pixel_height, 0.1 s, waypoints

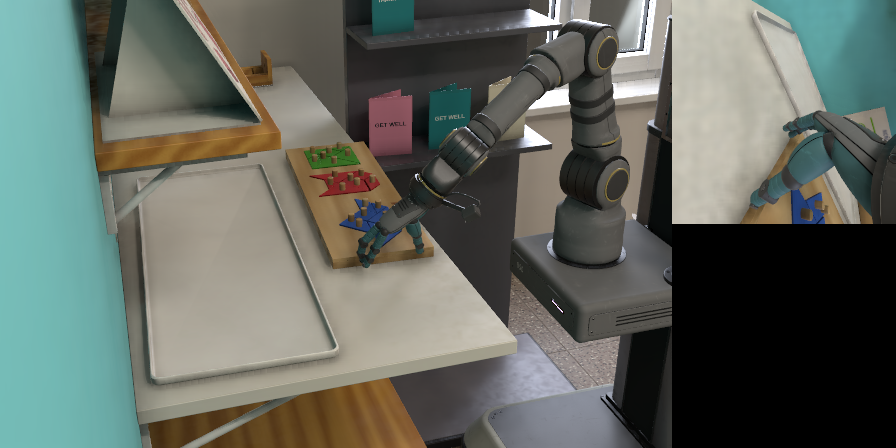R 75 707 1311, -8 96 26, -95 0 -31, 81, tips 12 -10 103, 20 89 104, 6 90 105. Base. Camera 736, -1 44 90, 100 3 0

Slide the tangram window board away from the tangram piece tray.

R387260016500500501499t500500500i500500500m500500500 B499500500
